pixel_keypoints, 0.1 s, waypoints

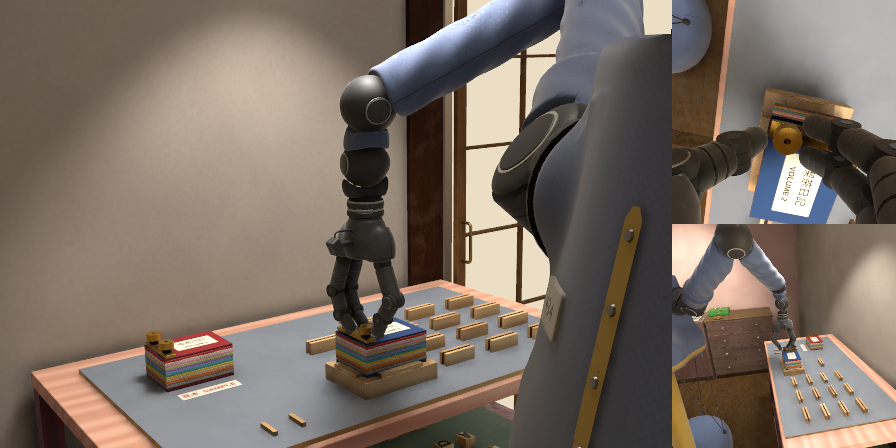R 51 162 1337, 2 98 19, -68 -13 72, 28, tips 0 -25 176, 15 25 178, -15 25 179. Base. Camera 552, -2 -98 -20

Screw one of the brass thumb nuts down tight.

R529539500542647507519643494t500499501i500500500m500501500 B501500500
